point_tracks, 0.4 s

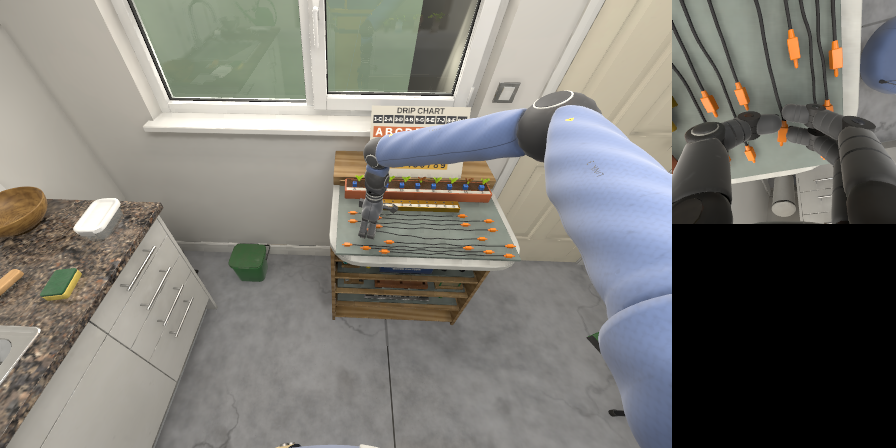R 129 29 1110, -1 68 73, -33 69 -64, 2, tips 0 -14 158, 15 7 158, -15 13 160. Base. Camera 1712, 0 -68 -73
0: (371.5, 208.3, 1.022)
1: (369.1, 228.6, 1.117)
2: (367.7, 232.7, 1.103)
3: (0.000, -0.014, 0.158)
4: (0.015, 0.007, 0.158)
5: (-0.015, 0.013, 0.160)
base: (0.000, 0.000, 0.000)

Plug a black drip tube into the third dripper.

0: (371.6, 207.6, 1.020)
1: (369.2, 228.2, 1.114)
2: (367.8, 231.9, 1.101)
3: (0.000, -0.006, 0.153)
4: (0.015, 0.002, 0.156)
5: (-0.015, 0.005, 0.157)
